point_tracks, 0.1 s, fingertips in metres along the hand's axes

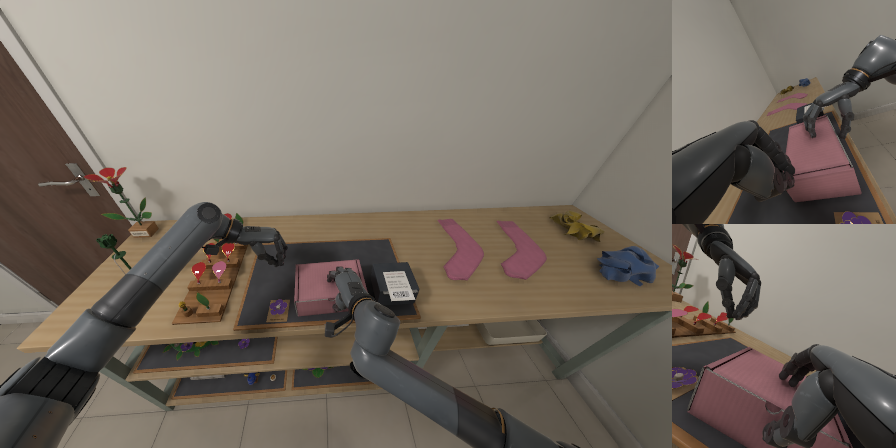R -4 197 645, -31 45 84, -10 -89 45, 61, tips 17 8 124, 27 85 124, 6 86 125, -16 88 121. L -167 107 647, 31 81 50, -87 46 -20, 0, tips 16 -40 124, 24 -51 125, 6 -51 124, -13 -52 121. Base. Camera 638, 0 -79 -61
0: (348.6, 281.4, 0.544)
1: (335.1, 306.1, 0.627)
2: (332.2, 277.3, 0.663)
3 thumb: (0.017, 0.008, 0.124)
4 index: (0.027, 0.085, 0.124)
5 middle: (0.006, 0.086, 0.125)
6 ring: (-0.016, 0.088, 0.121)
10: (257.1, 226.9, 0.587)
11: (274.0, 261.8, 0.645)
12: (280.3, 258.4, 0.649)
13 thumb: (0.016, -0.040, 0.124)
14 index: (0.024, -0.051, 0.125)
15 middle: (0.006, -0.051, 0.124)
16 ring: (-0.013, -0.052, 0.121)
base: (0.000, 0.000, 0.000)

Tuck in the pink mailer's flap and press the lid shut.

0: (350.7, 280.4, 0.535)
1: (336.8, 304.7, 0.619)
2: (333.9, 276.3, 0.653)
3 thumb: (0.017, 0.011, 0.124)
4 index: (0.026, 0.082, 0.124)
5 middle: (0.006, 0.083, 0.125)
6 ring: (-0.016, 0.084, 0.121)
10: (260.3, 225.6, 0.585)
11: (272.8, 261.0, 0.646)
12: (279.5, 258.3, 0.650)
13 thumb: (0.017, -0.043, 0.122)
14 index: (0.024, -0.049, 0.124)
15 middle: (0.006, -0.050, 0.124)
16 ring: (-0.013, -0.051, 0.120)
